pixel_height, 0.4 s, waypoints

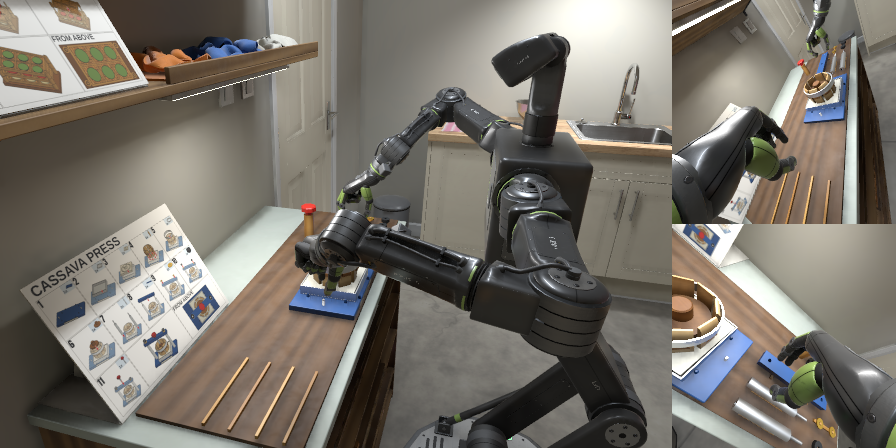R 60 547 1305, 0 100 -1, -98 0 19, 39, tips 15 20 124, 24 74 126, 6 74 125, -10 40 66, -21 39 59. L -18 461 779, -9 97 24, 32 26 -91, 12, tips 15 -27 124, 15 -66 126, 7 -43 74, -10 -40 66, -21 -39 59. Base. Camera 699, 0 40 91, 100 0 0

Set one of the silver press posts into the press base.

R359227083501510500499t500501500i500499500m500500500r500500499l499500500 L324280238500500500499t500499500i500501500m500500500r500500500l500500500 B500500500
